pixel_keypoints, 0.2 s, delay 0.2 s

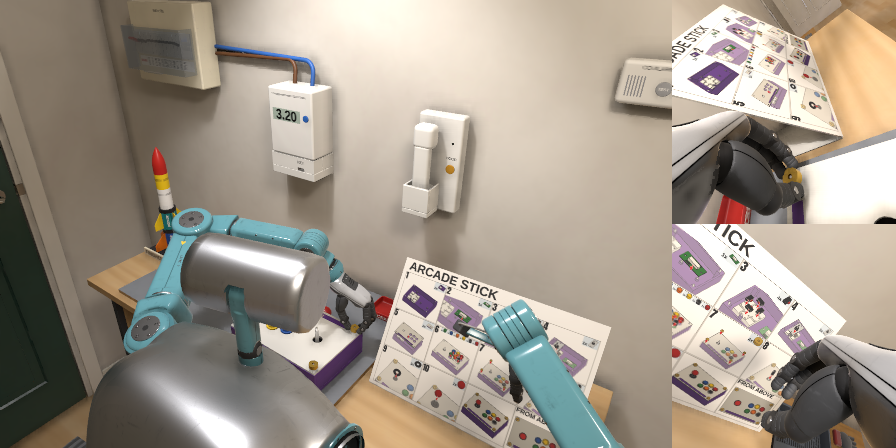R 325 285 829, 1 88 47, 80 -29 53, 25, tips 15 27 124, 24 67 126, 6 67 125. L 44 243 1150, 1 88 47, -97 -10 21, 13, tips 15 -33 124, 24 -61 125, 6 -61 124. Base. Camera 842, -1 -89 -46

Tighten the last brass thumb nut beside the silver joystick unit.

R699664500680753502693737499t500500500i500500500m500500500 L518589499515648503519654496t501489497i499507498m500503499 B500500500
